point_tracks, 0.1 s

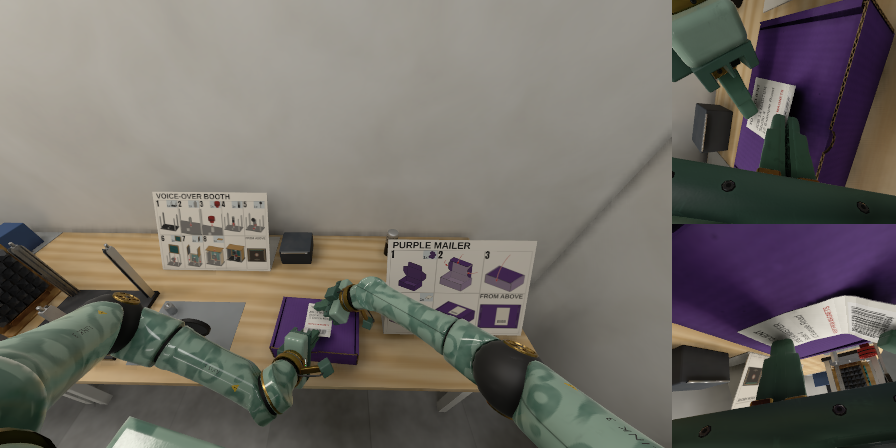R -51 247 696, -68 38 63, -33 62 -72, 0. L -57 298 622, 31 -5 95, -5 100 6, 2. Base. Camera 733, 0 -76 -65
0: (346.5, 298.6, 0.621)
1: (319.2, 302.7, 0.704)
2: (316.7, 308.5, 0.689)
10: (291.7, 362.4, 0.508)
11: (313.3, 338.7, 0.623)
12: (313.6, 330.9, 0.621)
base: (0.000, 0.000, 0.000)

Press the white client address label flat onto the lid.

0: (346.8, 299.3, 0.623)
1: (319.9, 303.5, 0.706)
2: (317.4, 309.5, 0.692)
10: (291.4, 362.1, 0.508)
11: (313.2, 340.9, 0.623)
12: (313.7, 328.5, 0.621)
